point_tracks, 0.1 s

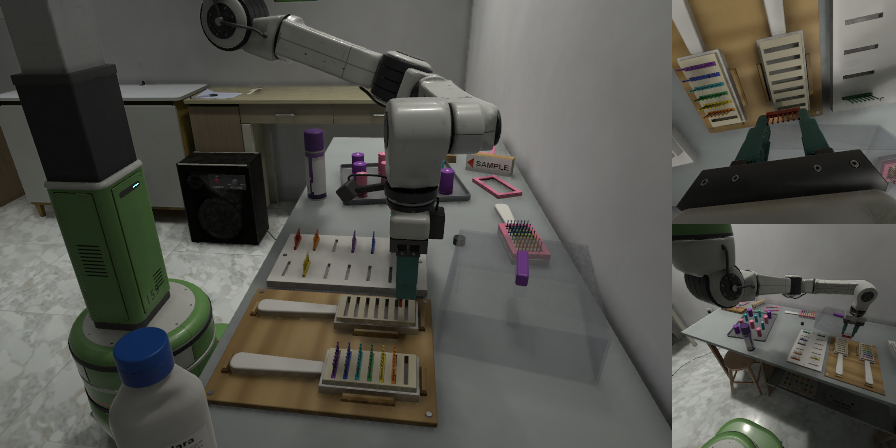R 102 82 664, 3 89 45, 15 -45 88, 42. Base. Camera 1314, -3 -89 -45
0: (409.2, 204.5, 0.610)
1: (404.9, 291.8, 0.637)
2: (405.5, 268.0, 0.691)
base: (0.000, 0.000, 0.000)

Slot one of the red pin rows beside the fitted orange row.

0: (412.1, 221.1, 0.564)
1: (407.8, 313.8, 0.592)
2: (408.2, 288.2, 0.643)
